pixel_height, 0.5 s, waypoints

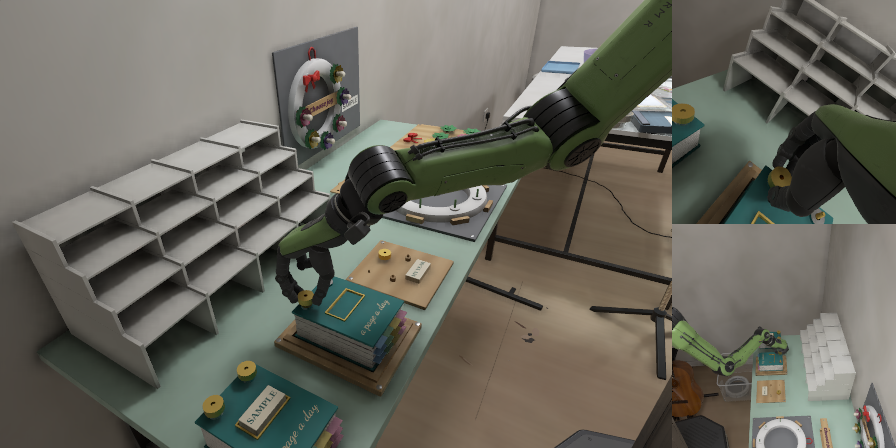R -68 435 496, -5 99 -10, -93 -1 37, 18, tips 15 29 124, 24 63 125, 6 62 125, -10 43 56. Base. Camera 518, -3 53 85, 100 5 0

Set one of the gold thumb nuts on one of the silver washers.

R305294082500500500510t500495500i500504500m500504500r500500500 B500500500
